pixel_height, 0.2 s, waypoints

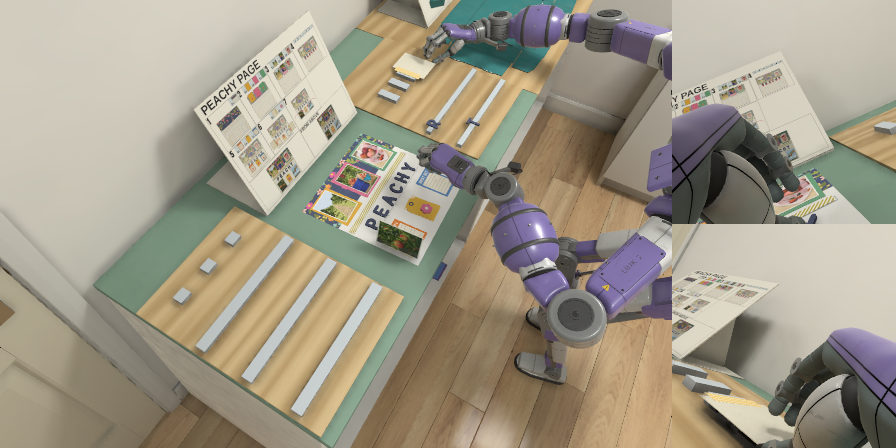R 289 914 1245, -68 68 -27, -70 -71 -5, 20, tips 15 29 125, 24 64 125, 6 65 125, -10 40 66. L 229 887 796, -33 78 53, 68 58 -45, 20, tips 15 -30 124, 24 -64 125, 6 -64 125, -10 -40 66. Base. Camera 947, 0 82 57, 100 0 0

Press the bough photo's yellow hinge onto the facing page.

R430057039504498502501t500499500i500500500r500500500 L429162061500500501501t500501500i500500501r500500500 B500499500
